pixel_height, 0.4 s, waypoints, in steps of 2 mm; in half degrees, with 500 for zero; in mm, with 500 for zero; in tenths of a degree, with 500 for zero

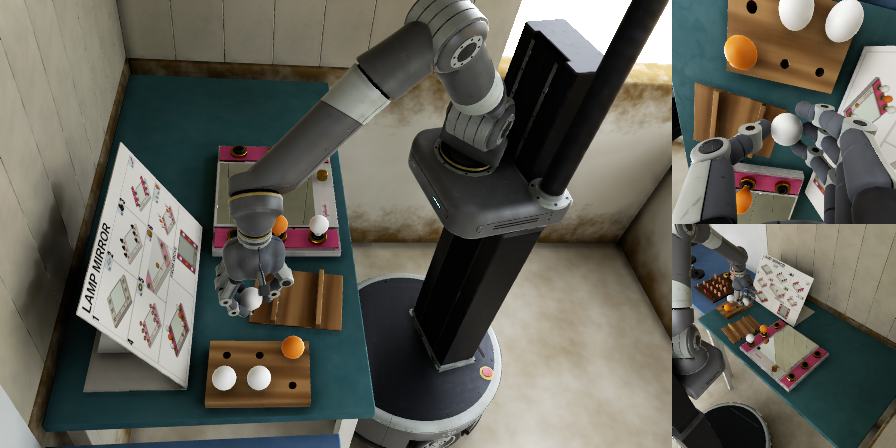R -59 966 685, -1 100 0, -97 -1 -22, 39, tips 0 -29 175, 30 23 177, 0 34 179, -30 23 177. Base. Camera 1923, 8 73 68, 99 -11 0

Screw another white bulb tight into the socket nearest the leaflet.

R247268481500409499485t500504499i500502500m500491498r500502500 B500500500
